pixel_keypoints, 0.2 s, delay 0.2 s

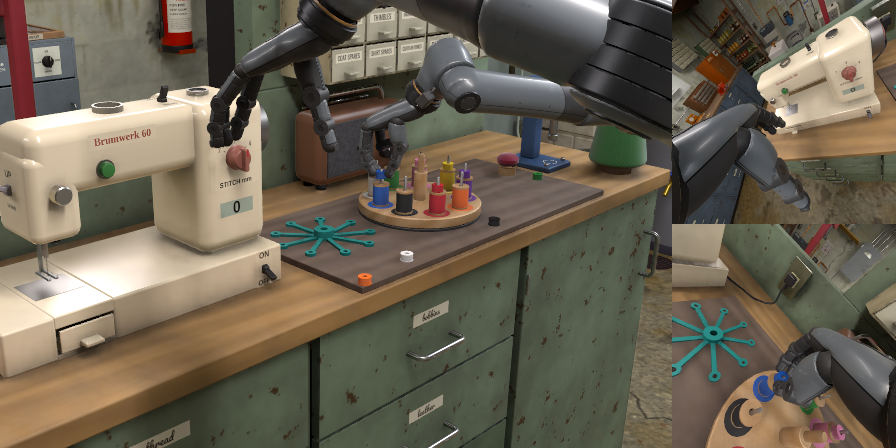R 81 -97 1559, -3 93 36, -88 -19 42, 12, tips 17 33 123, 25 62 124, 6 62 124, -14 43 56. L -64 -98 990, -1 94 34, 95 12 -29, 96, tips 17 13 122, 29 -106 123, 6 -107 125, -18 -107 121. Camera 538, 1 -94 -34

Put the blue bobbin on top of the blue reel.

R548326503554428502535424503t500499500i500501500m500501500r500500500 L442206500
